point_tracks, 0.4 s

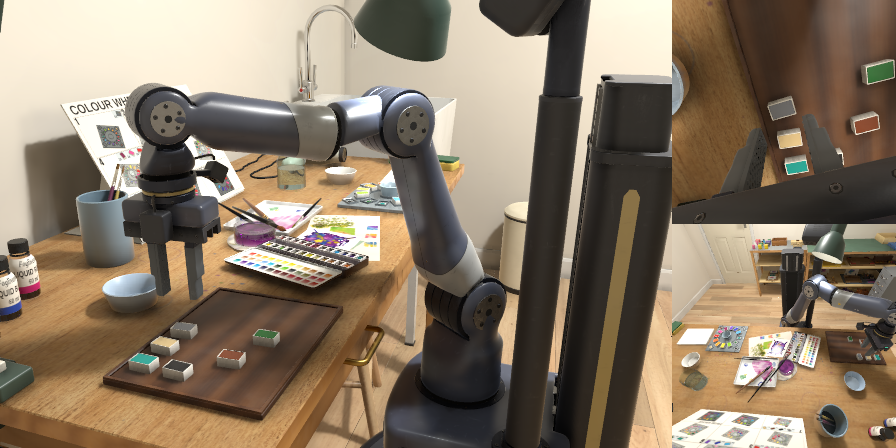R -205 82 772, 1 95 33, 96 8 -26, 37. Base. Camera 402, -1 -95 -32
0: (168.5, 197.6, 0.732)
1: (159.1, 283.5, 0.779)
2: (198.0, 288.0, 0.764)
base: (0.000, 0.000, 0.000)

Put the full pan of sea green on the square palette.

0: (128.0, 233.1, 0.671)
1: (121.1, 323.6, 0.719)
2: (160.9, 330.8, 0.700)
